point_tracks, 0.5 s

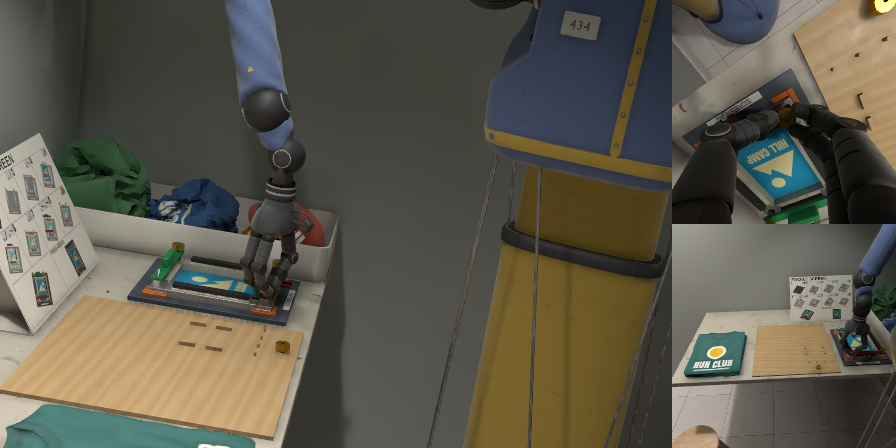R -135 117 2130, -14 95 28, -62 13 -77, 13, tips 0 -18 177, 15 18 178, -15 17 178. Camera 803, 15 -95 -28
0: (275.2, 224.7, 2.097)
1: (273.0, 280.2, 2.143)
2: (261.9, 283.2, 2.118)
3: (0.000, -0.018, 0.177)
4: (0.015, 0.018, 0.178)
5: (-0.015, 0.017, 0.178)

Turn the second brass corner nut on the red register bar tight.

0: (275.9, 224.5, 2.095)
1: (277.2, 282.5, 2.131)
2: (258.3, 280.5, 2.126)
3: (0.000, -0.020, 0.177)
4: (0.015, 0.021, 0.178)
5: (-0.015, 0.020, 0.178)
